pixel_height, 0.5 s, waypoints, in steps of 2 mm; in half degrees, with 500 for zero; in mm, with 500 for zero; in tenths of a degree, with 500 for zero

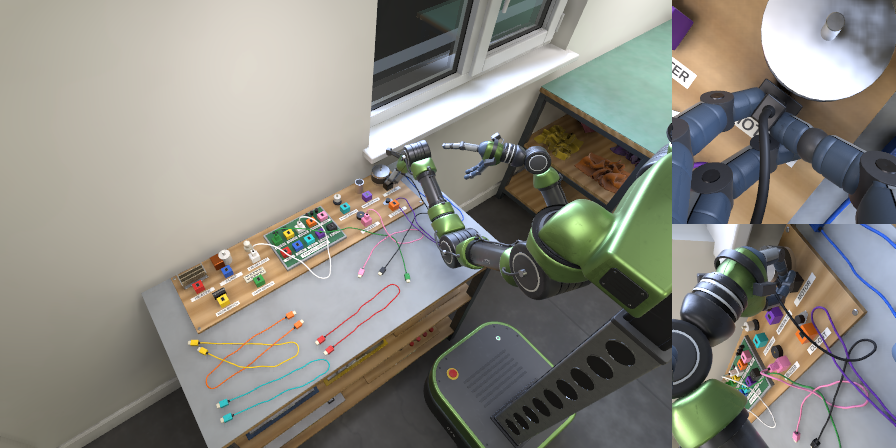R 388 970 1000, -70 62 36, 63 77 -10, 126, tips 0 -75 145, 12 74 146, -12 74 146. L 191 1143 1081, -37 92 10, 40 6 92, 0, tips 0 0 139, 12 -19 147, -12 10 139. Base. Camera 1995, -1 79 61, 100 2 0

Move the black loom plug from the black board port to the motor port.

R457160512500500500500t500500500i500500500m500499500 L391180424499500499500t500504501i500496500m500497501 B500500500
